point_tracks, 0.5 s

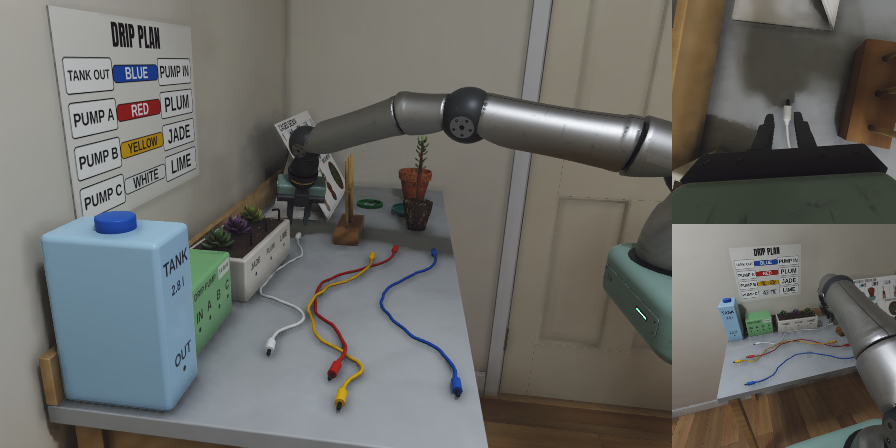R -94 -12 1278, -13 73 67, 99 5 14, 28. Base. Camera 435, 2 -95 -30
0: (301.1, 179.7, 1.198)
1: (287.1, 217.6, 1.275)
2: (306.5, 218.6, 1.282)
base: (0.000, 0.000, 0.000)

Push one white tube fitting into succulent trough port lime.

0: (301.5, 194.3, 1.217)
1: (287.7, 231.0, 1.293)
2: (306.7, 232.0, 1.299)
